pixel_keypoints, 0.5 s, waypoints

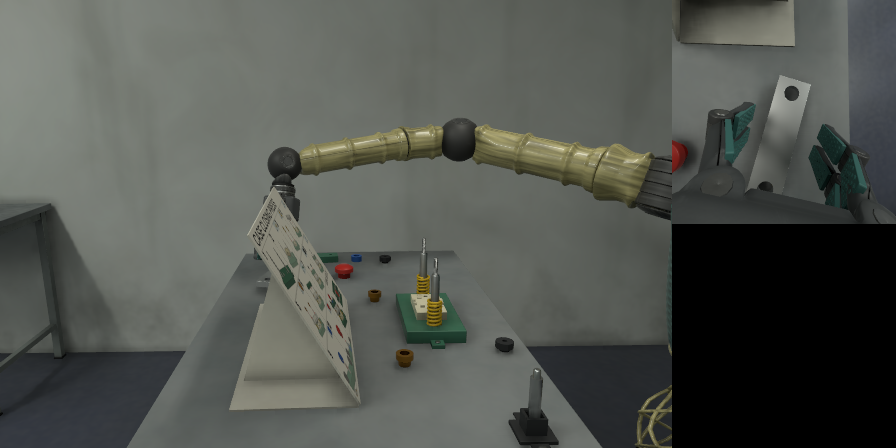R -144 79 1320, -7 99 -10, -96 -4 27, 80. Camera 439, -2 -97 -22

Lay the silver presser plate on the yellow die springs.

R446492505459565506425562503
